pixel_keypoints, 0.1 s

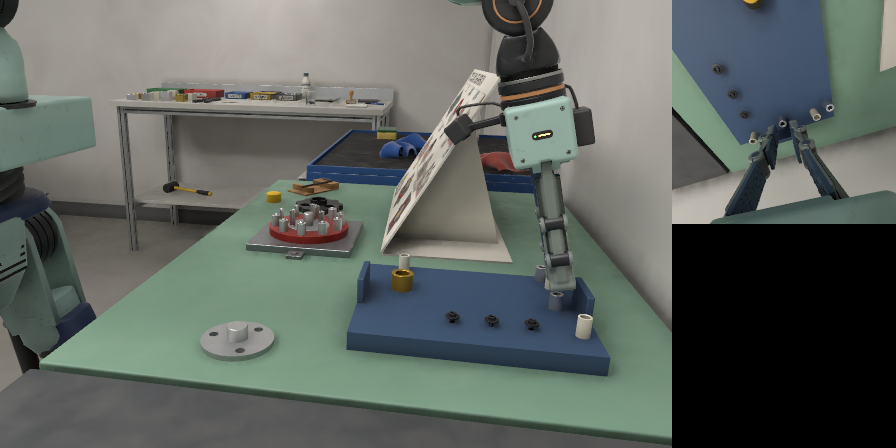R 243 46 618, 23 95 22, 23 -28 93, 22. Base. Camera 1137, 2 -96 -29

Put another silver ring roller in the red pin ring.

R703405501
